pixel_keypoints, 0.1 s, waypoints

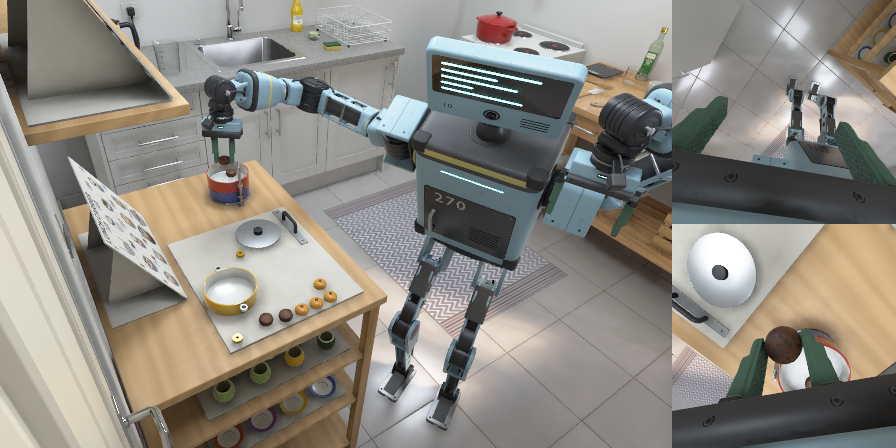R -339 -199 1450, -6 87 50, -100 -6 -1, 36. L 481 -12 930, -6 79 62, -85 -37 39, 110. Base. Camera 970, 6 -79 -62

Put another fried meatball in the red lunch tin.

R385341544394397543379395544 L769410500710472500779508500 B500500500
